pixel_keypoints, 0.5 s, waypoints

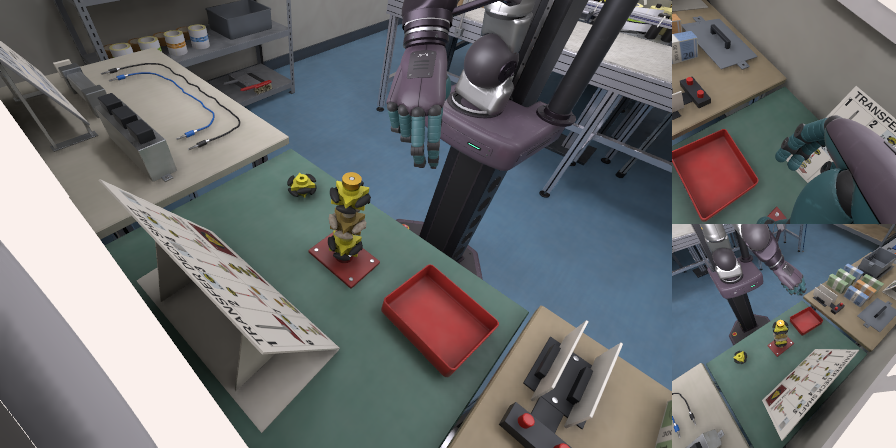R 146 -120 524, 22 66 72, -34 74 -58, 54, tips 15 12 124, 24 81 125, 6 81 125, -10 40 66, -22 39 60. Camera 655, 4 -67 -74

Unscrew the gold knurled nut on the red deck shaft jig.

R585261594558355582574393568t500500500i500500500l500500500
